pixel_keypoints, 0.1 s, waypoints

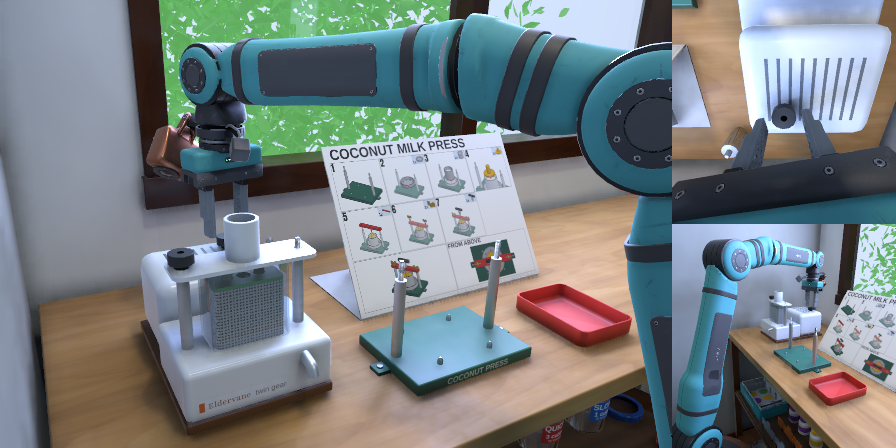R -169 2 838, -2 95 32, -75 20 -63, 42. Camera 1265, 2 -95 -32

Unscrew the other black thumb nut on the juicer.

R375349426402474416357477444
